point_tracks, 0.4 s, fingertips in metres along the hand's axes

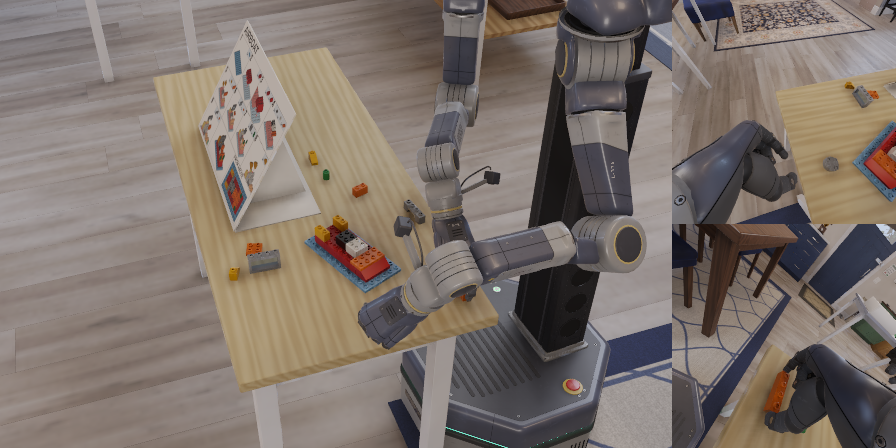R 240 111 1524, 2 76 65, 28 62 -73, 42, tips 15 7 125, 15 84 126, 6 44 74, -10 40 66, -21 39 59. L 80 159 1337, 9 25 96, 88 -47 4, 12, tips 15 -28 124, 15 -66 125, 6 -43 74, -10 -40 66, -21 -39 60. Base. Camera 1111, -2 -75 -66
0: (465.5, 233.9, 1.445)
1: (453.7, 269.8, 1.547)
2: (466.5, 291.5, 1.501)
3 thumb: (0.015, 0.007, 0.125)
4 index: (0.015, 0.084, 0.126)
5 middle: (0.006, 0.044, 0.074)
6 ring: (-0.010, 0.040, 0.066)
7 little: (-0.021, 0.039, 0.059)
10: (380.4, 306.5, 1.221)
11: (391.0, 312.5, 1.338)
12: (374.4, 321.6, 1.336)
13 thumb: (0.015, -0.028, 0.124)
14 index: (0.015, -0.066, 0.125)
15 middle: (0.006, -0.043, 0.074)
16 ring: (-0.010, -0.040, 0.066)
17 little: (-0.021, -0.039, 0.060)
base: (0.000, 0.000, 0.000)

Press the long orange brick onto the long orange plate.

0: (465.6, 229.7, 1.439)
1: (455.6, 269.1, 1.534)
2: (464.7, 284.4, 1.502)
3 thumb: (0.017, 0.039, 0.120)
4 index: (0.018, 0.054, 0.120)
5 middle: (0.006, 0.044, 0.069)
6 ring: (-0.010, 0.040, 0.061)
7 little: (-0.021, 0.040, 0.056)
13 thumb: (0.016, -0.028, 0.124)
15 middle: (0.007, -0.044, 0.074)
17 little: (-0.022, -0.039, 0.059)
